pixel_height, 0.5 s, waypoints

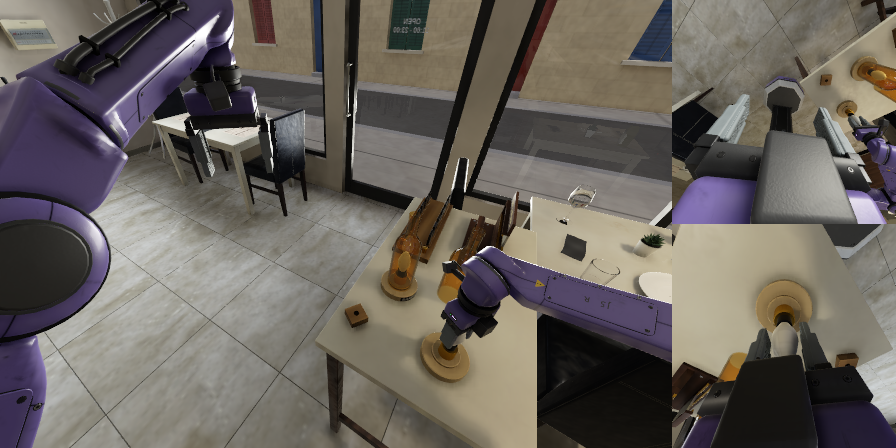R 267 545 286, 0 100 0, -91 0 -41, 43. L -174 201 421, 0 100 0, 99 0 16, 94. Base. Camera 657, 0 62 78, 100 0 0

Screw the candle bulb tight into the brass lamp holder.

R455335111500580500487 B500500500
